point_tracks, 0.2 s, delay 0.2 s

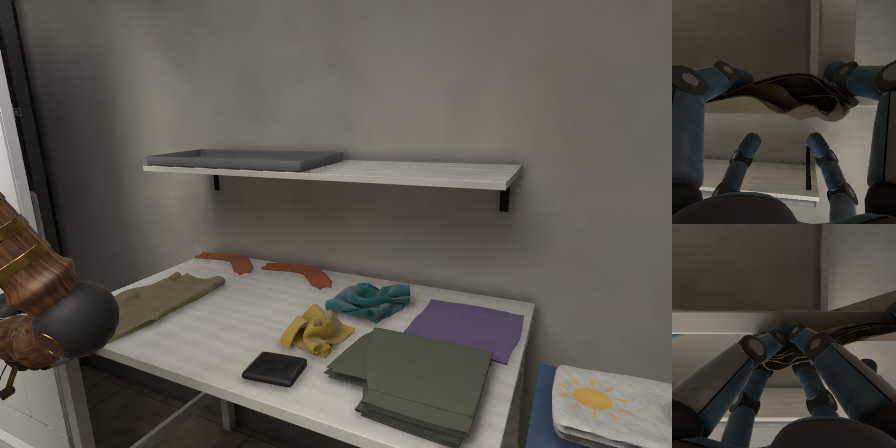R -609 291 1092, 42 28 86, -48 -74 47, 1, tips 0 -6 181, 10 1 183, -2 15 180, -17 3 180. L -741 268 1177, 53 29 79, -76 58 30, 104, tips 0 68 179, 56 0 179, 0 -56 179, -55 0 179. Base. Camera 545, -3 -97 -25
0: (34.3, 340.5, 0.988)
1: (84.7, 346.9, 1.087)
2: (82.8, 339.3, 1.097)
3: (0.000, -0.006, 0.181)
4: (0.010, 0.001, 0.183)
5: (-0.002, 0.015, 0.180)
6: (-0.017, 0.003, 0.180)
10: (0.0, 320.2, 1.082)
11: (38.2, 337.7, 1.196)
12: (65.4, 313.3, 1.159)
13: (0.000, 0.068, 0.179)
14: (0.056, 0.000, 0.179)
15: (0.000, -0.056, 0.179)
16: (-0.055, 0.000, 0.179)
base: (0.000, 0.000, 0.000)

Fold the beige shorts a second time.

0: (34.8, 340.4, 0.989)
1: (85.1, 346.6, 1.088)
2: (83.3, 339.4, 1.097)
3: (0.000, 0.032, 0.154)
4: (-0.043, 0.000, 0.137)
5: (0.000, -0.033, 0.140)
6: (0.030, 0.000, 0.141)
10: (-2.1, 320.3, 1.080)
11: (37.2, 337.1, 1.193)
12: (62.7, 314.2, 1.158)
13: (0.000, 0.068, 0.178)
14: (0.048, 0.000, 0.179)
15: (0.000, -0.048, 0.179)
16: (-0.047, 0.000, 0.179)
